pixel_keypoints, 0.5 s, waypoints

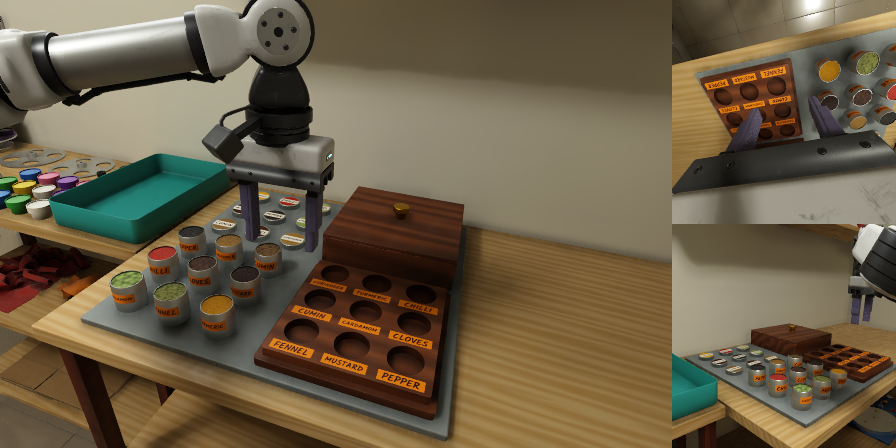R -66 12 482, -5 88 47, -96 -18 24, 66. Base. Camera 1302, 5 -88 -48

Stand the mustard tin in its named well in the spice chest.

R404457799433568773386551765
